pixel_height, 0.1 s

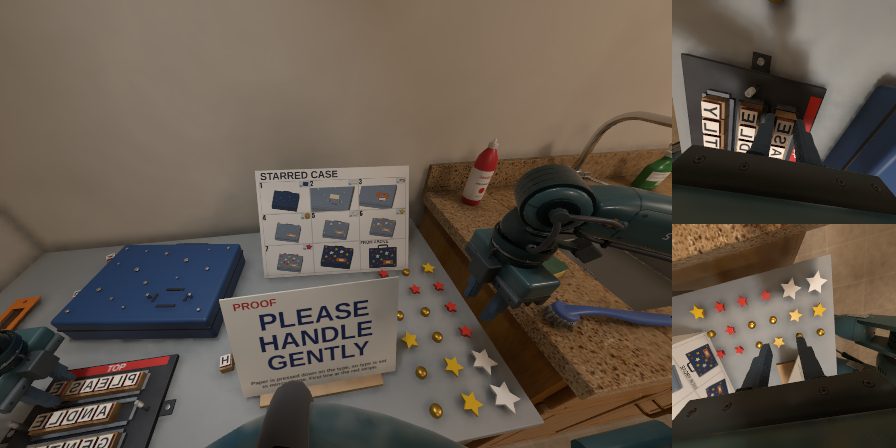R 244 354 230, 0 100 0, 15 0 -99, 35. L -507 505 149, 0 100 1, -15 -1 99, 27. Base. Camera 548, 0 62 78, 100 0 0

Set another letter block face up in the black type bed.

L060389037500500500473 B500500500
